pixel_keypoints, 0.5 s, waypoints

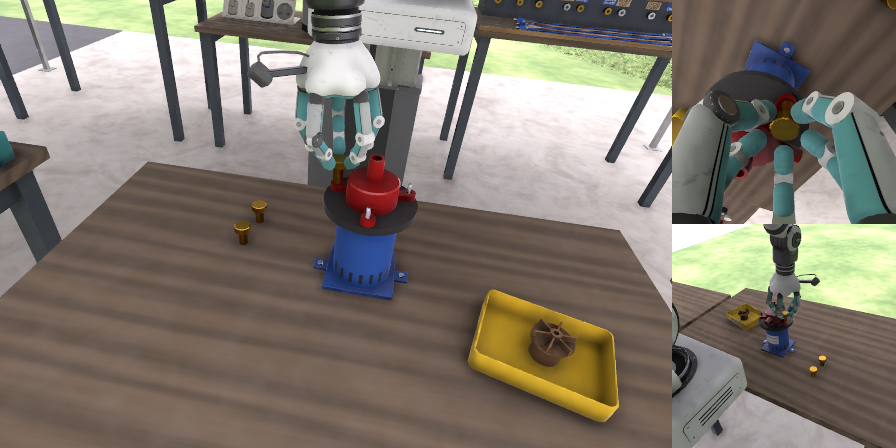R 5 -100 586, 3 83 56, 58 -47 67, 32, tips 0 -24 147, 22 -7 146, 14 19 146, -14 19 146, -23 -7 146. Base. Camera 475, 7 -79 -60

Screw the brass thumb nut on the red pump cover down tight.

R499270508493410511511391506t500500500i500500500m500500500r500500500l500500500 B500500500
